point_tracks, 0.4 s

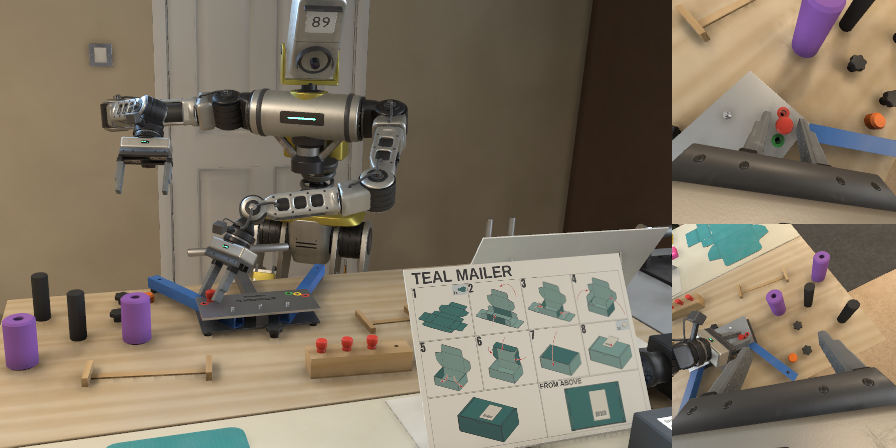R -436 -81 1639, 1 90 -43, -100 -2 -6, 92. L -274 154 1599, -42 89 -18, -73 -21 65, 36. Base. Camera 670, 4 -96 -28
0: (146.5, 141.5, 1.691)
1: (166.1, 187.6, 1.642)
2: (115.8, 186.5, 1.635)
10: (234.5, 244.3, 1.621)
11: (202.1, 289.7, 1.617)
12: (218.1, 296.8, 1.580)
base: (0.000, 0.000, 0.000)

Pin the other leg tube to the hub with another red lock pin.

10: (234.6, 230.7, 1.611)
11: (202.0, 276.4, 1.607)
12: (218.1, 283.2, 1.570)
